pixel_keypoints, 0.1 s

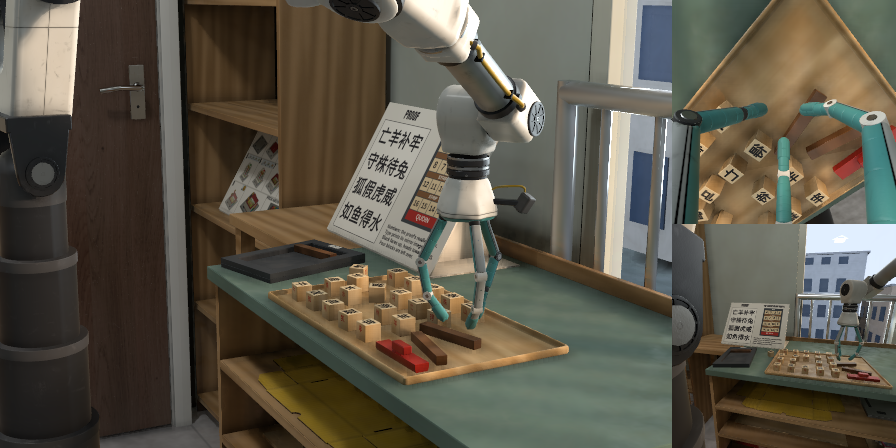R 184 131 1479, 0 98 22, -74 15 -66, 44, tips 0 -29 199, 24 14 199, -25 14 199. Base. Camera 1267, 0 -98 -22

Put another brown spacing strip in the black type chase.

R617506491629623490601635492t500503499i497498499m503499500 B500500500
